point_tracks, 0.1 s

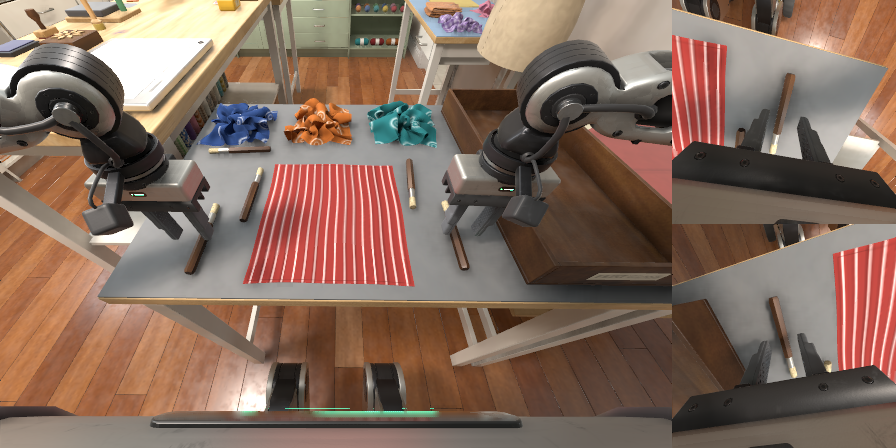R 203 4 383, 0 60 80, -100 -4 3, 38. L -229 11 378, 0 60 80, -100 -1 1, 40. Base. Head 0 53. Camera 346, 0 -61 -80
0: (504.8, 165.7, 0.287)
1: (480.7, 226.0, 0.382)
2: (443.8, 224.5, 0.384)
10: (139.9, 170.5, 0.282)
11: (170.3, 229.5, 0.378)
12: (208.3, 229.9, 0.378)
base: (0.000, 0.000, 0.000)
head: (0.001, 0.921)

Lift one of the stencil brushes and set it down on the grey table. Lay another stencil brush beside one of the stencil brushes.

0: (496.9, 175.1, 0.301)
1: (473.4, 231.5, 0.396)
2: (442.7, 230.2, 0.397)
10: (150.4, 179.9, 0.297)
11: (179.8, 234.7, 0.392)
12: (210.9, 234.8, 0.392)
